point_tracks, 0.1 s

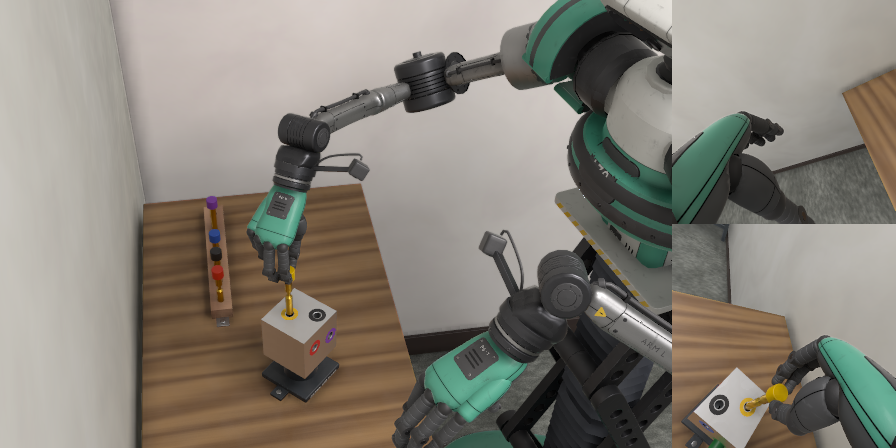R -78 74 1419, 1 76 65, -42 60 -68, 13, tips 14 31 124, 24 60 126, 6 58 125, -10 43 56, -22 41 51. L 127 222 1005, 0 74 67, 92 -27 30, 96, tips 15 12 123, 21 -106 124, 4 -106 125, -13 -107 122, -28 -104 102. Base. Camera 2076, 1 -75 -67
0: (282.7, 211.6, 1.341)
1: (290.8, 262.6, 1.431)
2: (281.2, 275.7, 1.408)
3: (0.014, 0.031, 0.124)
4: (0.024, 0.060, 0.126)
5: (0.006, 0.058, 0.125)
6: (-0.010, 0.043, 0.056)
7: (-0.022, 0.041, 0.051)
10: (457.2, 351.5, 0.925)
11: (491.5, 403.1, 1.023)
12: (401.1, 437.2, 0.988)
13: (0.015, 0.012, 0.123)
14: (0.021, -0.106, 0.124)
15: (0.004, -0.106, 0.125)
16: (-0.013, -0.107, 0.122)
17: (-0.028, -0.104, 0.102)
base: (0.000, 0.000, 0.000)

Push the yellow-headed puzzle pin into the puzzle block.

0: (282.8, 216.4, 1.348)
1: (288.9, 269.4, 1.433)
2: (283.2, 277.4, 1.420)
3: (0.017, 0.050, 0.118)
4: (0.022, 0.049, 0.122)
5: (0.005, 0.051, 0.122)
7: (-0.021, 0.041, 0.051)
10: (457.4, 351.5, 0.925)
11: (491.6, 403.1, 1.023)
12: (401.2, 437.2, 0.988)
